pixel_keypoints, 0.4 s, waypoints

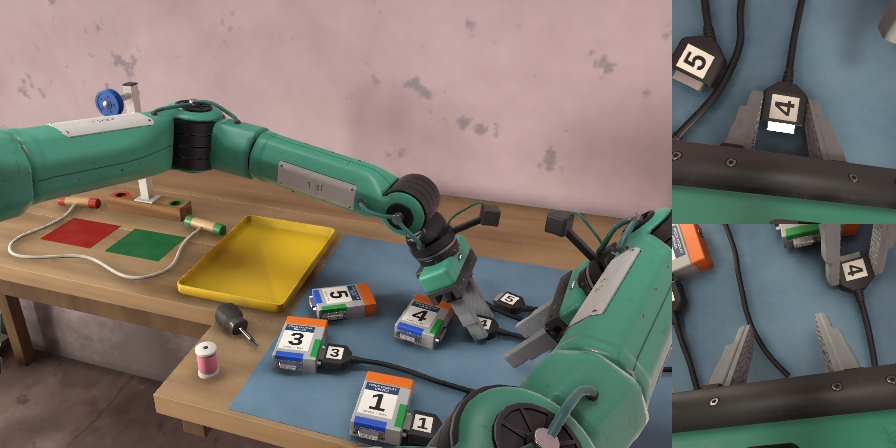R 237 150 749, -53 58 62, 47 -41 79, 57. L 215 145 870, 53 83 17, -39 42 -82, 39. Camera 544, 0 -89 -46

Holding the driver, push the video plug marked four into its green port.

R759602500 L590556456627676458635648448
